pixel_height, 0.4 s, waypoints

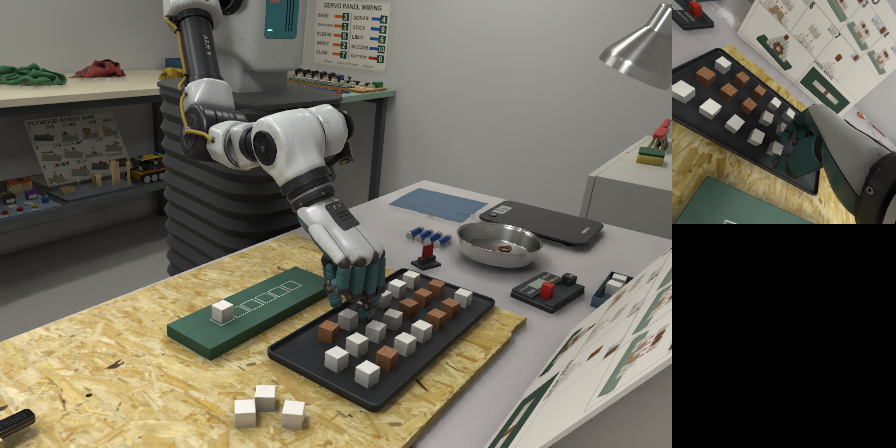R 39 349 648, 0 100 0, 80 0 -59, 14, tips 15 26 124, 15 68 125, 6 43 74, -10 40 66, -21 39 60. Base. Camera 399, 2 35 94, 100 -6 0

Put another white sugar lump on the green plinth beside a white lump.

R347312036500501500500t500500500i500500500m500501500r500500499l500500500 B500500500
